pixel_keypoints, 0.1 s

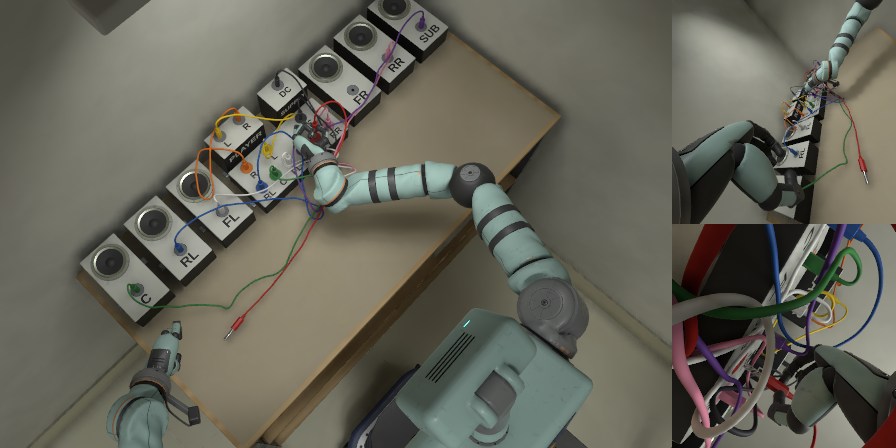R -49 -231 1483, 27 -79 55, -95 -32 1, 3, tips 14 27 91, 17 48 93, 6 38 53. L -287 223 1184, 2 8 100, -4 100 -8, 12, tips 14 -22 90, 14 -57 91, 5 -37 62. Base. Camera 1421, 0 -34 -94

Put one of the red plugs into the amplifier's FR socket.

R461407500481351500474348500t501507497i500492496m500501499 L325692500343692500344669500t500500500i500500500m500500500
